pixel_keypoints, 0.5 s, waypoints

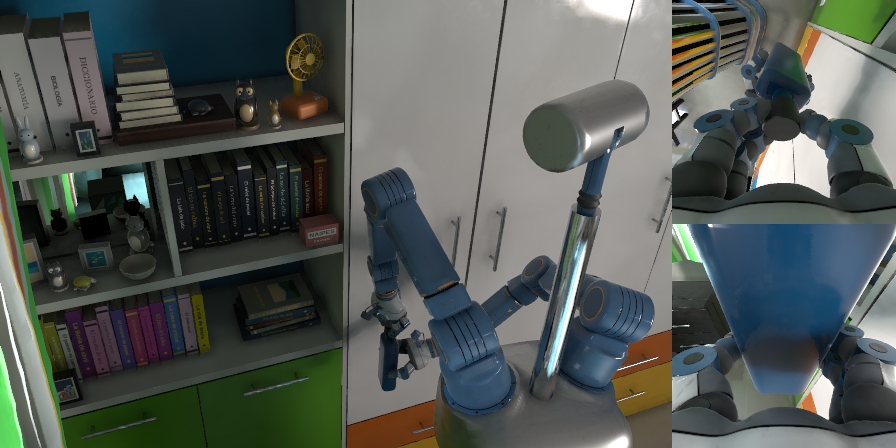R 160 402 1800, -95 31 -1, -18 -53 83, 67, tips 0 -46 116, 15 43 117, -15 43 117. L 151 279 1720, 13 79 60, -66 -37 65, 21, tips 0 23 115, 16 -21 117, -16 -20 117. Camera 1315, 0 -85 -53

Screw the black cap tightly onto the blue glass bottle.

R592683500556716503551690496t500526493i500479495m502479495 L548597507552643499553652501t500486493i496514492m505511494
